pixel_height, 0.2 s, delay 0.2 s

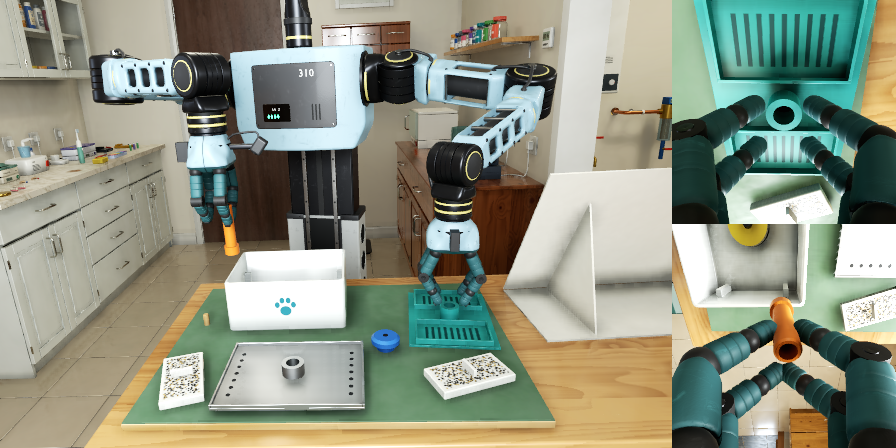R -203 206 743, 0 100 -1, -2 -1 -100, 9, tips 19 -12 129, 19 14 131, -19 3 128, -19 -6 128. L 178 354 729, -1 100 0, 99 1 -14, 27, tips 19 22 131, 19 -22 131, -19 -22 131, -19 21 131. Base. Camera 416, -1 29 96, 100 4 0

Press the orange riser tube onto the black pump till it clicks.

R270215194500500501491t500514495i500474487m500485491r500516492 L449292062500500500501t500500500i500499500m500500500r500500500 B500500500
